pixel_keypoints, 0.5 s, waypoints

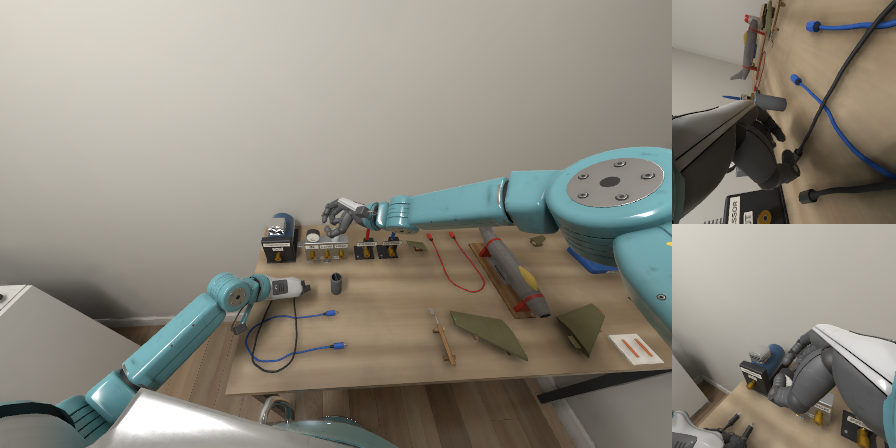R -34 9 599, -74 56 38, -21 -72 66, 8, tips 18 31 106, 18 64 107, 6 43 74. L -129 196 671, -3 27 96, -99 14 -7, 8, tips 17 -30 106, 18 -64 108, 6 -43 75. Base. Head 12 44. Camera 641, 0 -72 -70

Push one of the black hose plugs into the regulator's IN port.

R530427536496471538496464529t501499500i499500500m500500500 L450597505451598504463595505t500500500i500500500m500500500 B500500500
